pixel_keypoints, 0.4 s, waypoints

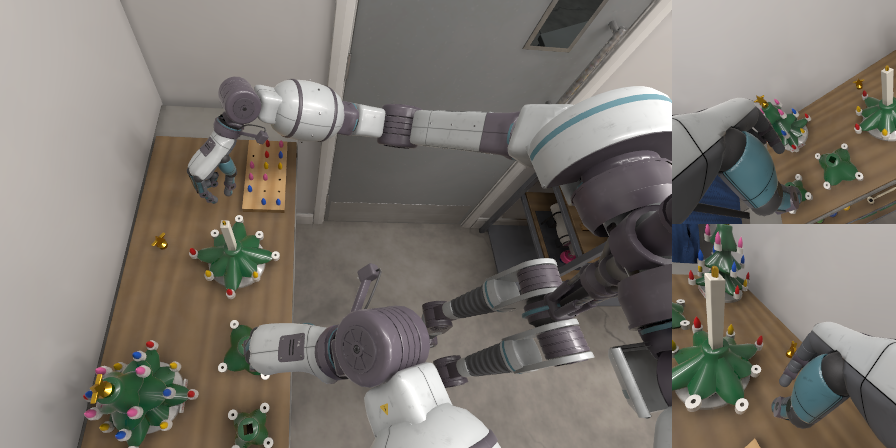R -299 -78 976, 1 60 80, -83 45 -33, 8, tips 21 38 153, 23 78 155, 8 54 92. L -86 216 624, -10 46 88, 99 2 11, 35, tips 22 -20 153, 22 -96 154, 8 -55 93. Base. Camera 995, 10 -45 -88

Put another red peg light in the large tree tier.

R406343590418394579411398583t500500500i500500500m500500500 L446674500466693500430694500t499501500i500500500m500500500 B500500500
